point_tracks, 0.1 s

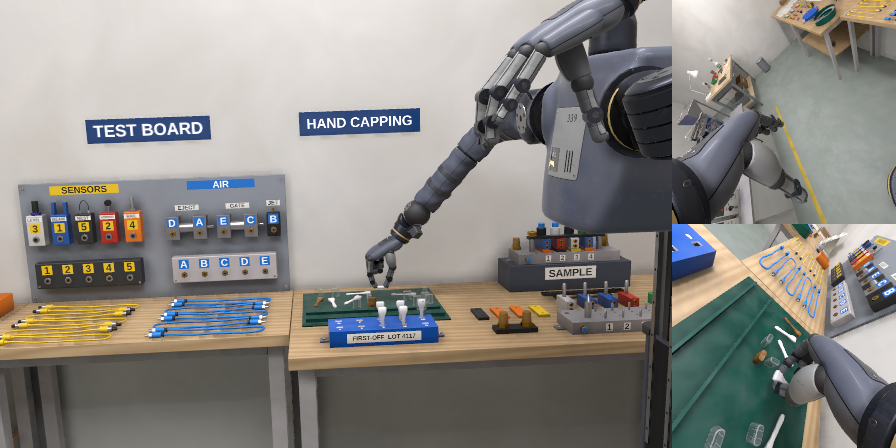R 124 166 1697, 3 97 26, -100 4 -2, 6, tips 15 32 124, 15 61 126, 7 45 66, -10 41 59, -21 40 53. L 214 -94 628, 4 99 17, 100 -4 2, 96, tips 15 12 123, 21 -106 124, 4 -106 125, -13 -107 122, -28 -104 102. Base. Camera 505, -4 -99 -17
0: (379.0, 241.2, 1.666)
1: (384.1, 282.2, 1.697)
2: (374.8, 282.5, 1.696)
3: (0.015, 0.032, 0.124)
4: (0.015, 0.061, 0.126)
5: (0.007, 0.045, 0.066)
6: (-0.010, 0.041, 0.059)
7: (-0.021, 0.040, 0.053)
10: (544.0, 11.5, 0.608)
11: (597.1, 130.5, 0.629)
12: (485.7, 134.6, 0.627)
13: (0.015, 0.012, 0.123)
14: (0.021, -0.106, 0.124)
15: (0.004, -0.106, 0.125)
16: (-0.013, -0.107, 0.122)
17: (-0.028, -0.104, 0.102)
base: (0.000, 0.000, 0.000)

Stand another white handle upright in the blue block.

0: (376.0, 235.9, 1.658)
1: (381.2, 279.0, 1.670)
2: (373.9, 279.4, 1.670)
3: (0.016, 0.039, 0.122)
4: (0.016, 0.055, 0.124)
10: (543.7, 11.3, 0.608)
11: (596.8, 130.4, 0.629)
12: (485.4, 134.4, 0.627)
